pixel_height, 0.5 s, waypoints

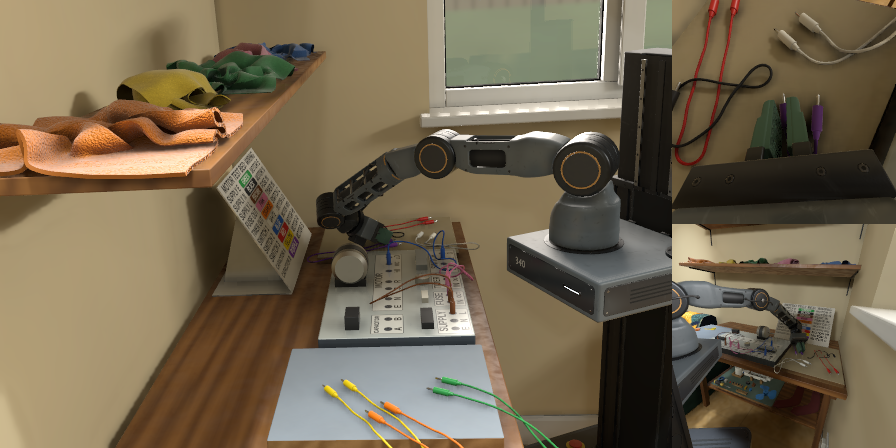R 87 633 1837, 72 55 42, 51 0 -86, 10. Base. Camera 676, -2 31 95, 100 6 0

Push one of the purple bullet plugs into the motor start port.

R380209113502497510490 B500500500
